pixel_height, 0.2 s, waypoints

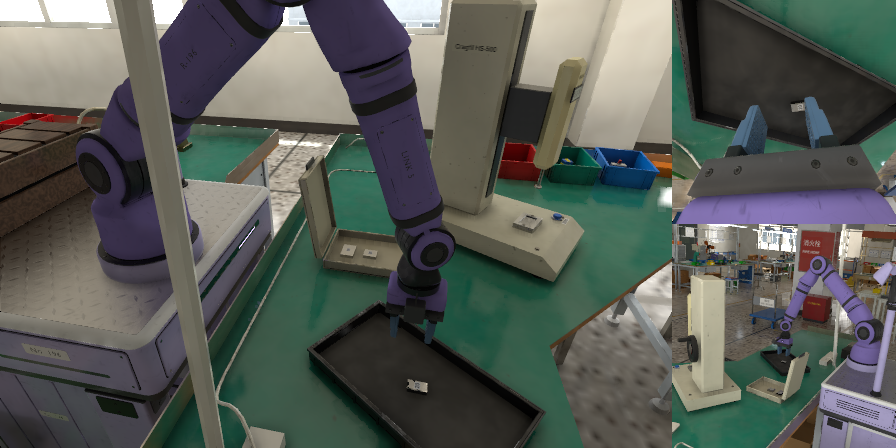R 136 517 506, 0 100 0, 97 0 -24, 49. Camera 614, 0 51 86, 100 0 0

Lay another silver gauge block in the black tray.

R402307098500500500500
